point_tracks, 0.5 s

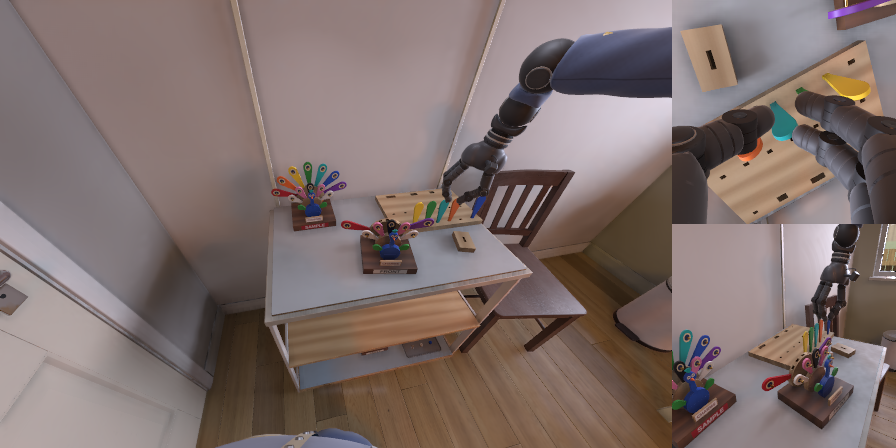R 381 -88 712, -20 70 69, -92 -37 11, 15, tips 0 -19 176, 15 18 178, -15 18 178. Base. Camera 1335, -1 -75 -66
0: (479.2, 161.9, 0.630)
1: (460.4, 197.4, 0.710)
2: (449.5, 193.4, 0.714)
3: (0.000, -0.019, 0.176)
4: (0.015, 0.018, 0.178)
5: (-0.015, 0.018, 0.178)
base: (0.000, 0.000, 0.000)

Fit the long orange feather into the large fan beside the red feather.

0: (466.9, 156.6, 0.644)
1: (460.9, 192.3, 0.719)
2: (451.0, 187.5, 0.741)
4: (0.015, 0.019, 0.178)
